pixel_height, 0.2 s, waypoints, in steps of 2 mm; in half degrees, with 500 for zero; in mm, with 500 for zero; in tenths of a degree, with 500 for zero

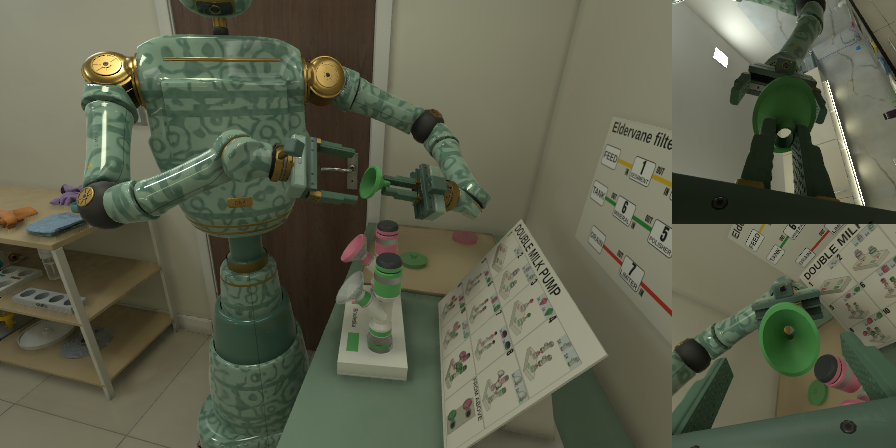R 26 183 650, 93 24 27, 3 69 -72, 95. L 107 211 673, -93 -24 -26, 2 70 -72, 16. Base. Camera 1366, 0 40 91, 100 0 0

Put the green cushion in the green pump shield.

R360179586499499501494 L387185578500500500497
